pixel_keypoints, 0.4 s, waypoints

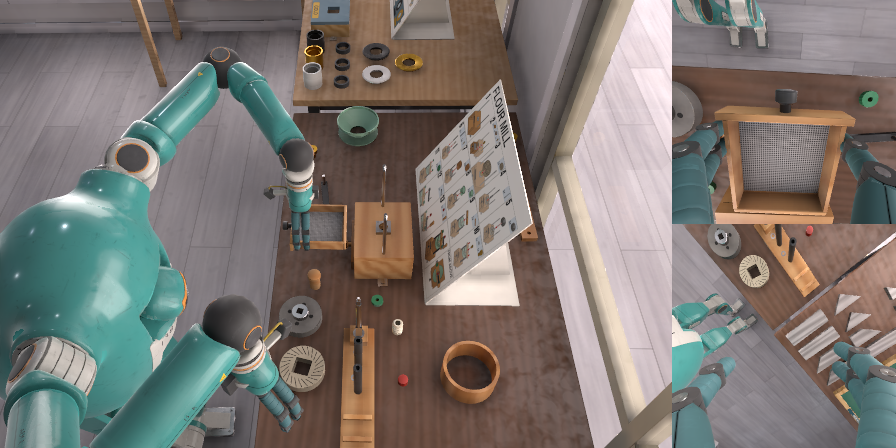R -118 266 908, 4 61 79, 79 47 -40, 107, tips 0 -63 145, 12 62 147, -12 62 146. L -79 -1 1427, 2 62 78, 4 -78 62, 113, tips 0 65 147, 12 -65 147, -12 -65 147. Base. Camera 1221, -3 -62 -79

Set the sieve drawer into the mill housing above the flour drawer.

R410705500393718501455791499t500500500i500500500m500500500 L467464511471485507468541514t500477503i500520503m500520503 B500500500
